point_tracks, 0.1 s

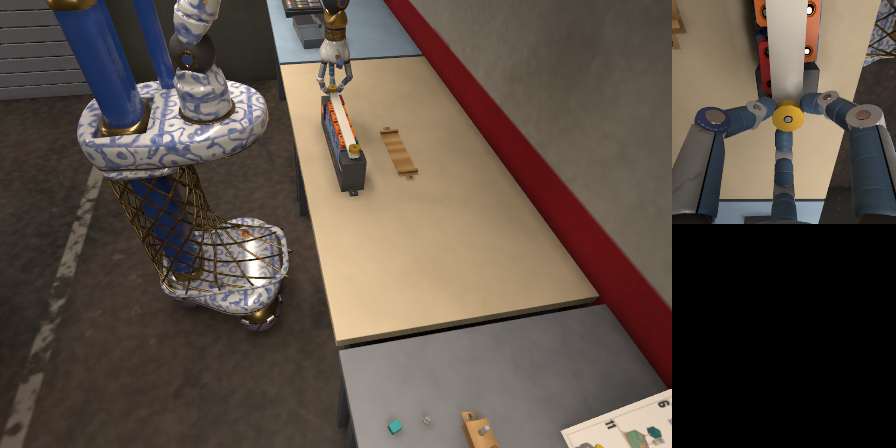R -6 -425 1195, -2 67 74, -94 -27 21, 27, tips 0 -17 147, 22 13 147, -19 11 146. Base. Camera 1607, 3 -66 -75
0: (333.8, 46.8, 1.106)
1: (340.1, 87.3, 1.190)
2: (325.9, 84.4, 1.200)
3: (0.000, -0.017, 0.147)
4: (0.022, 0.013, 0.147)
5: (-0.019, 0.011, 0.146)
base: (0.000, 0.000, 0.000)

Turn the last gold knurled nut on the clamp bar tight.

0: (333.8, 46.8, 1.106)
1: (336.7, 87.4, 1.190)
2: (329.3, 84.5, 1.201)
3: (0.000, -0.006, 0.140)
4: (0.003, 0.002, 0.138)
5: (0.000, 0.000, 0.137)
